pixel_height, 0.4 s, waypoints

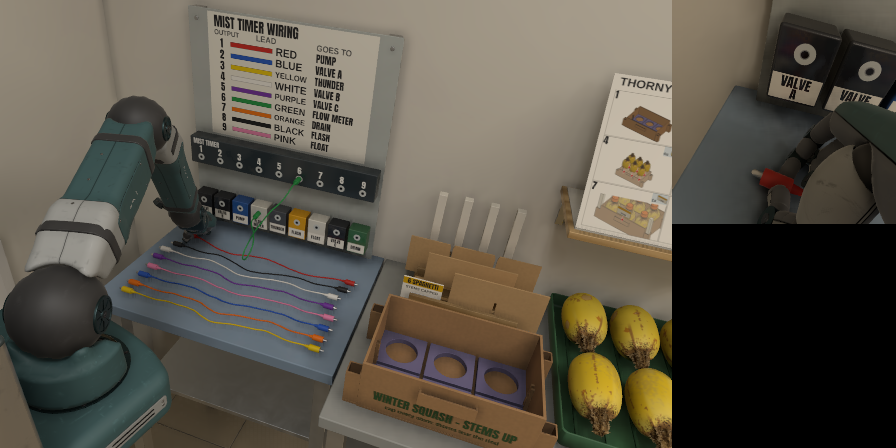R -328 783 1149, -38 89 24, 53 0 85, 1, tips 19 35 105, 19 58 107, 7 44 68. Camera 779, 4 52 85, 100 -9 0

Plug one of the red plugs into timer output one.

R192235008498505505499t500506497i501493497m500500496
